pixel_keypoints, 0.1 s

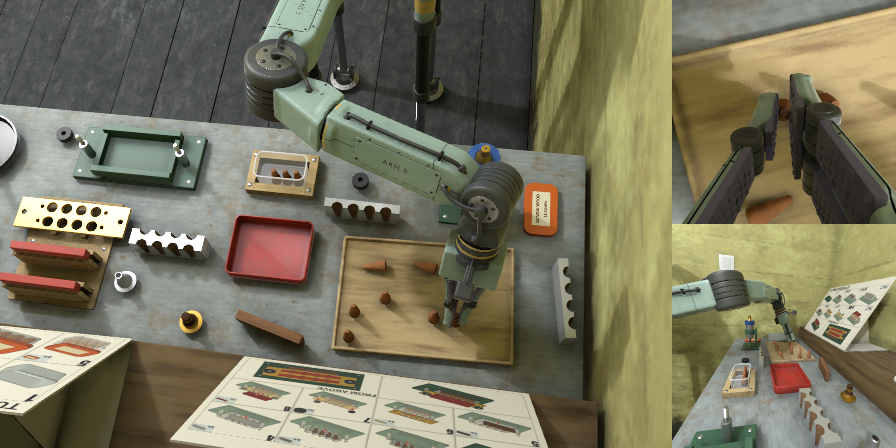R 191 138 1093, -6 72 69, -94 -27 20, 7. Camera 1130, -8 -39 -92

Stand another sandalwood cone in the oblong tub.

R636546485627628486613622486
